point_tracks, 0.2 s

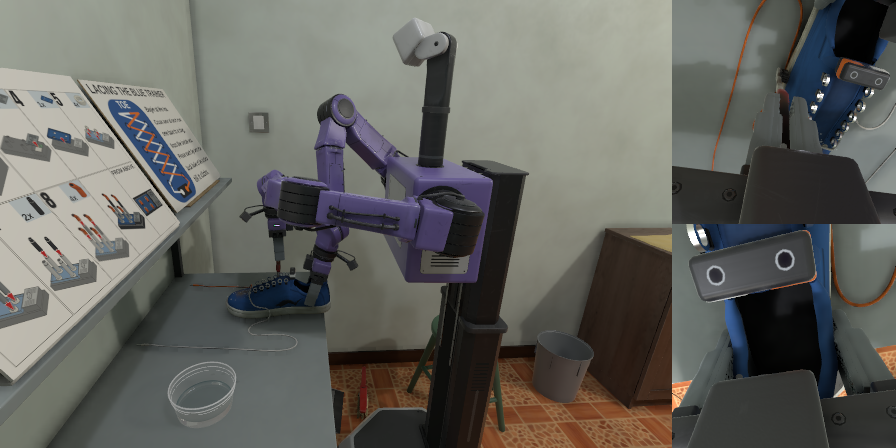R -75 206 1044, -31 91 28, -5 -31 95, 73. L -168 93 1065, 3 96 29, 16 28 -95, 9. Base. Camera 567, 2 -95 -31
0: (321.8, 257.1, 1.011)
1: (309.2, 301.4, 1.000)
2: (309.7, 285.7, 1.088)
10: (275.3, 215.6, 1.030)
11: (278.7, 256.0, 1.051)
12: (278.6, 252.4, 1.079)
base: (0.000, 0.000, 0.000)

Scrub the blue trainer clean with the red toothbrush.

0: (321.1, 259.0, 1.013)
1: (308.8, 302.3, 1.009)
2: (309.8, 288.0, 1.088)
10: (279.2, 217.4, 1.032)
11: (288.0, 256.9, 1.053)
12: (288.4, 254.7, 1.073)
base: (0.000, 0.000, 0.001)
